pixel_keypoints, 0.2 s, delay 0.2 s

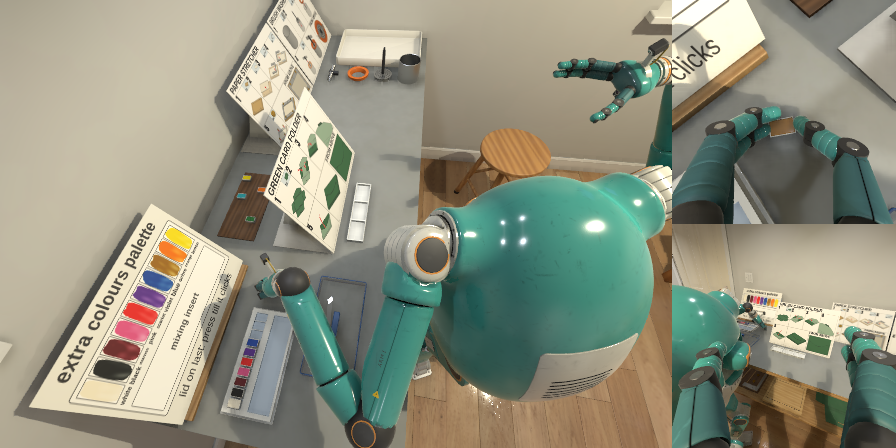R 530 -287 685, -97 23 6, -18 -88 43, 126, tips 0 -75 146, 12 74 147, -12 74 147. L -180 161 888, -38 14 92, 78 -49 40, 18, tips 0 19 145, 12 -11 144, -12 -22 147. Base. Camera 847, -7 -53 -84

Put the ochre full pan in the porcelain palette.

L438591453435583458428589466t500495498i500500500m500509498 B500500500
